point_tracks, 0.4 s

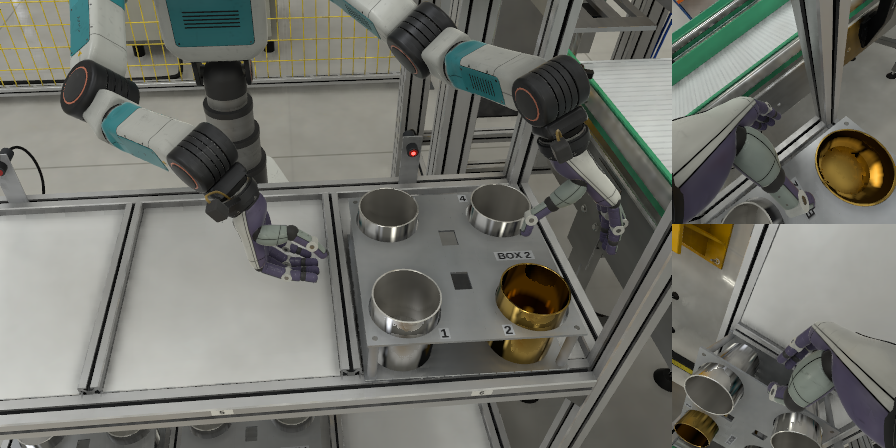R -32 58 852, 94 31 12, -32 73 60, 30, tips 15 25 122, 21 70 123, 4 70 123, -13 71 119, -28 72 108. L 333 22 831, -22 84 50, -97 -21 -7, 93, tips 15 16 118, 22 -109 116, 4 -111 119, -12 -112 116, -28 -107 94. Camera 733, 1 -73 -68
0: (234.3, 237.0, 0.837)
1: (318.3, 250.3, 0.836)
2: (308.1, 274.1, 0.867)
3: (0.015, 0.025, 0.122)
4: (0.021, 0.070, 0.123)
5: (0.004, 0.070, 0.123)
6: (-0.013, 0.071, 0.119)
7: (-0.028, 0.072, 0.108)
10: (605.5, 163.6, 0.771)
11: (530.2, 230.0, 0.827)
12: (605.2, 246.7, 0.834)
13: (0.015, 0.016, 0.118)
14: (0.022, -0.109, 0.116)
15: (0.004, -0.111, 0.119)
16: (-0.012, -0.112, 0.116)
17: (-0.028, -0.107, 0.094)

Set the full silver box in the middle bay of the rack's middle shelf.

0: (252.4, 239.7, 0.855)
1: (333.4, 256.2, 0.839)
2: (325.2, 277.5, 0.874)
7: (-0.028, 0.072, 0.107)
10: (608.1, 162.6, 0.780)
11: (535.0, 231.4, 0.827)
12: (606.4, 244.8, 0.844)
14: (0.022, -0.109, 0.115)
16: (-0.012, -0.111, 0.117)
17: (-0.028, -0.107, 0.095)
